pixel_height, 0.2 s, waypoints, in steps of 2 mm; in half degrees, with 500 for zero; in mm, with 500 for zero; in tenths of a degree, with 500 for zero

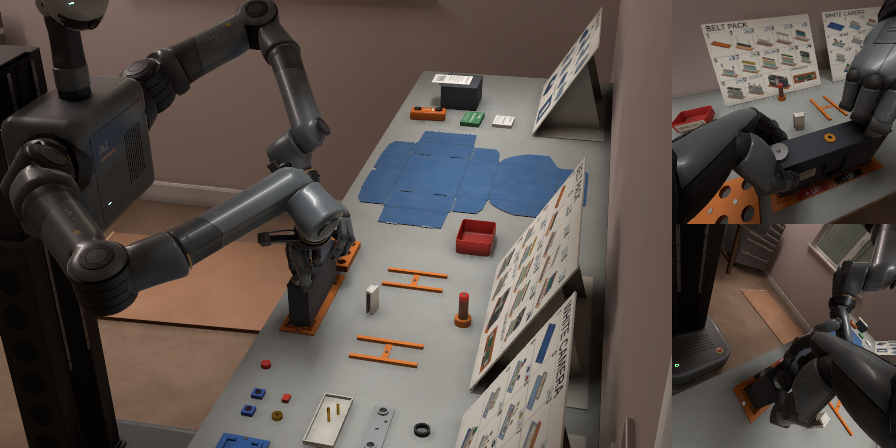R -87 852 1376, 0 100 0, -18 0 98, 18, tips 17 23 107, 26 70 109, 6 44 75, -13 41 67. L -47 871 1518, -13 87 -48, -96 0 27, 34, tips 16 -19 124, 26 -70 124, 6 -70 124, -14 -43 56. Base. Camera 1789, -1 47 88, 100 3 0

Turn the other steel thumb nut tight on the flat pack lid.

R300280468499440500501t500499500i499500500m500500499r500500499 L324251458500500501486t503468491i499516496m500516494r500500500 B500500500
